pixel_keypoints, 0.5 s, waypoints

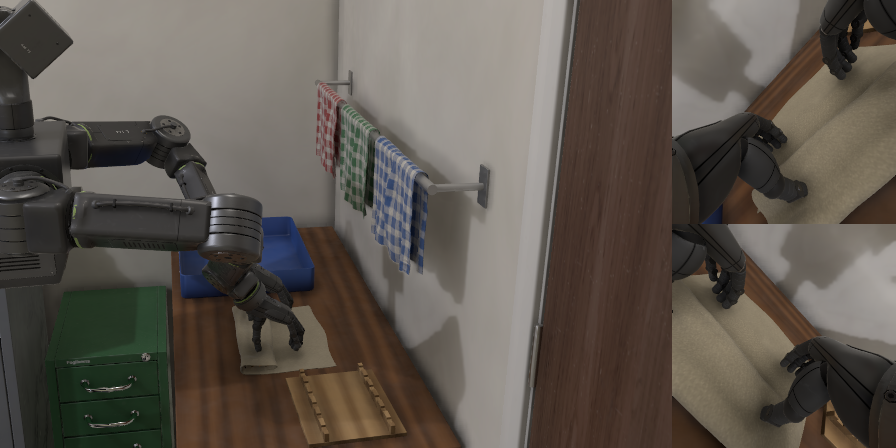R -119 237 1605, -2 94 34, 95 -9 31, 56, tips 13 5 105, 18 73 106, 3 74 105, -11 74 102, -23 76 91. L -146 196 1739, -2 94 33, -100 1 -8, 56, tips 13 -5 104, 17 -73 105, 4 -73 105, -10 -74 102, -23 -75 92. Base. Camera 781, 2 -94 -33

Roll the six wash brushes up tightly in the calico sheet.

R443595502427681502461674501t500500500i500500500m500500500r500500500l500501500 L436557502419635501454634501t500500500i500500500m500501500r500500500l500500500
